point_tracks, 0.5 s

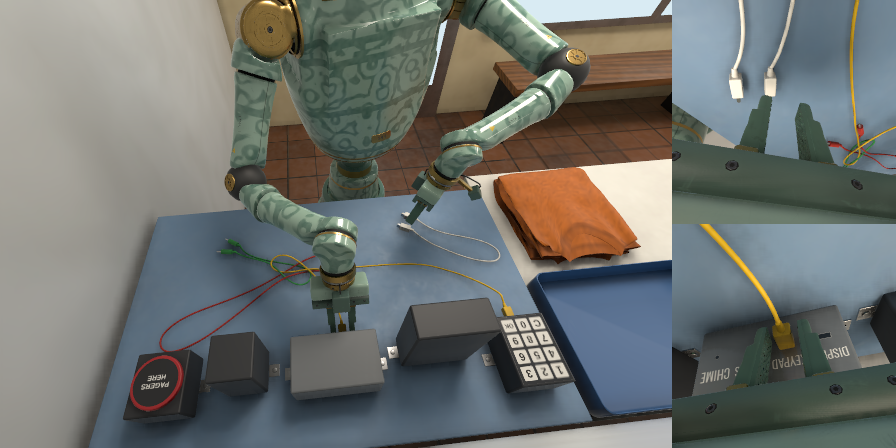R 14 217 664, 7 90 44, 100 -9 3, 28. L 197 -22 799, -29 63 72, -51 53 -68, 26. Base. Camera 709, -2 -59 -80
0: (337.7, 279.2, 0.611)
1: (330.1, 326.8, 0.663)
2: (352.7, 324.5, 0.664)
10: (437.5, 179.9, 0.713)
11: (409.5, 219.1, 0.784)
12: (415.8, 209.9, 0.815)
base: (0.000, 0.000, 0.000)

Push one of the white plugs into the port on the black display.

0: (340.0, 255.8, 0.600)
1: (334.4, 306.2, 0.652)
2: (357.3, 303.4, 0.652)
10: (428.8, 190.7, 0.722)
11: (402.4, 223.0, 0.809)
12: (407.3, 210.3, 0.834)
